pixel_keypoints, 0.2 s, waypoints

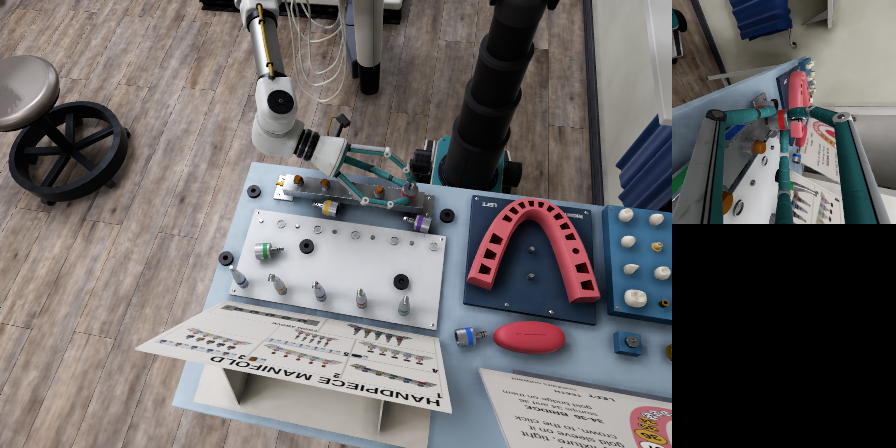R 145 -73 935, 92 37 12, 2 26 -96, 27, tips 0 -21 198, 12 7 198, -21 13 199. Base. Camera 868, -8 -45 -89

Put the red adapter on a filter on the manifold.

R516410500568442497572447503t500499500i501500501m499500501 B500500500
